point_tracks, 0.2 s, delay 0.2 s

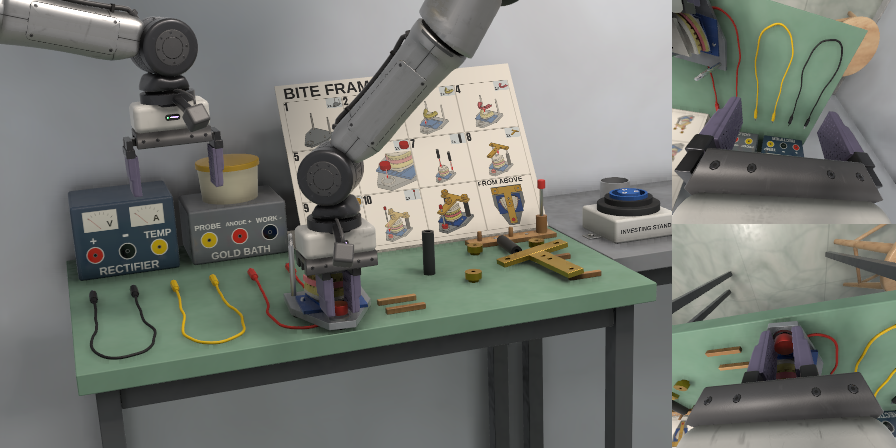R 4 101 1347, 6 96 27, -96 13 -26, 22. L -208 -57 1344, 6 96 26, -95 14 -27, 94. Base. Camera 1337, -6 -96 -26
0: (332.7, 211.9, 1.315)
1: (353.7, 298.2, 1.353)
2: (322.9, 303.1, 1.342)
10: (165.7, 87.2, 1.312)
11: (131.4, 184.8, 1.328)
12: (218.5, 173.8, 1.359)
base: (0.000, 0.000, 0.000)

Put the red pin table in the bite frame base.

0: (333.1, 217.4, 1.317)
1: (350.5, 304.0, 1.354)
2: (326.9, 307.8, 1.345)
